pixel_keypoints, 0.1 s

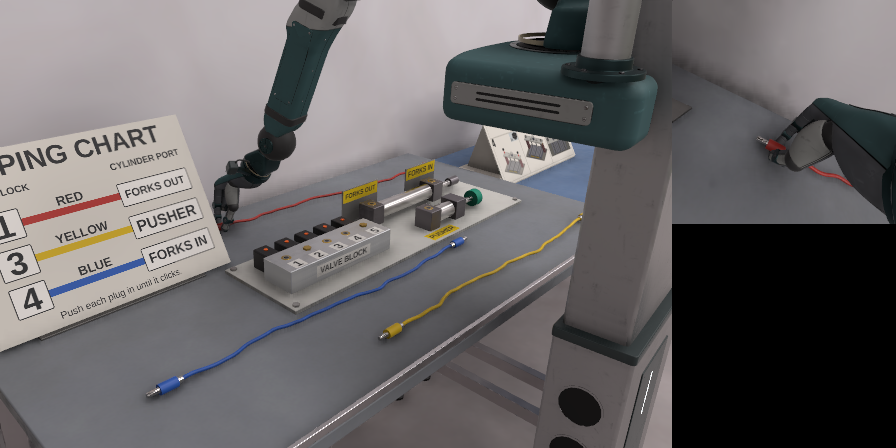R -245 -2 1329, -23 95 22, -62 -31 72, 3, tips 16 33 124, 16 58 125, 6 44 68. Base. Camera 1403, 1 -91 -41

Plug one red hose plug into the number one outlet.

R399419502388501503384497500t501513496i502489496m500500498 B500500500
